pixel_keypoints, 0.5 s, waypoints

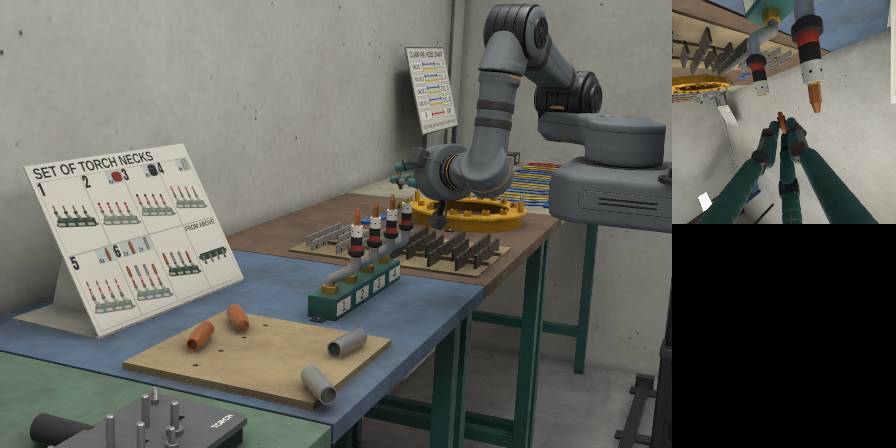R 127 -95 1733, -41 -2 91, -75 59 -32, 14. Base. Camera 475, 3 -98 -21

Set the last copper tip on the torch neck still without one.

R601454510574435506567443510 B500500500
